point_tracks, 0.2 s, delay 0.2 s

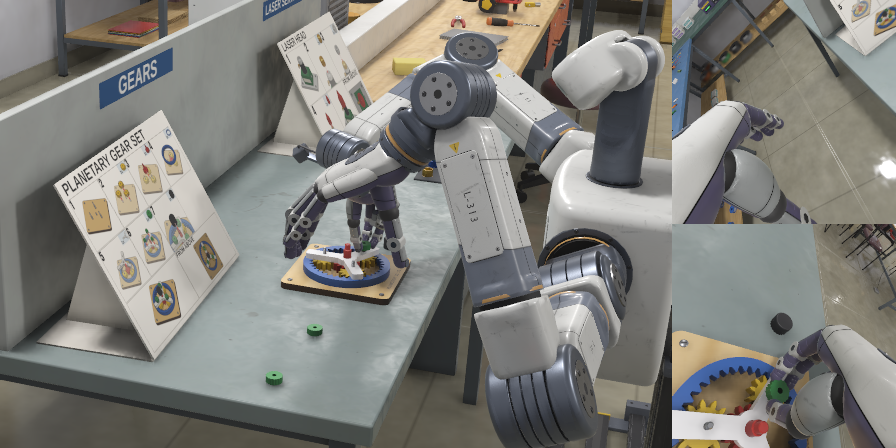R 51 32 2021, -5 93 37, 58 -27 77, 16, tips 15 30 124, 24 62 125, 5 61 125, -10 43 56, -22 42 51. L 15 29 1256, -5 93 37, 96 14 -24, 96, tips 15 12 123, 21 -106 124, 4 -106 125, -13 -107 122, -28 -104 102. Camera 828, 5 -93 -37
0: (367.3, 178.0, 1.976)
1: (357.4, 243.6, 2.007)
2: (368.7, 237.9, 2.035)
3: (0.015, 0.030, 0.124)
4: (0.024, 0.062, 0.125)
5: (0.005, 0.061, 0.125)
6: (-0.010, 0.043, 0.056)
7: (-0.022, 0.042, 0.051)
10: (354.2, 146.9, 1.212)
11: (398.8, 256.7, 1.242)
12: (299.1, 241.2, 1.270)
13: (0.015, 0.012, 0.123)
14: (0.021, -0.106, 0.124)
15: (0.004, -0.106, 0.125)
16: (-0.013, -0.107, 0.122)
17: (-0.028, -0.104, 0.102)

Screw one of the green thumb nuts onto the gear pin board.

0: (367.5, 178.2, 1.977)
1: (357.6, 240.7, 2.021)
2: (369.6, 241.3, 2.021)
3: (0.017, 0.046, 0.119)
4: (0.022, 0.052, 0.122)
5: (0.005, 0.054, 0.122)
7: (-0.021, 0.042, 0.051)
10: (354.5, 146.5, 1.212)
11: (399.0, 256.3, 1.243)
12: (299.3, 240.8, 1.270)
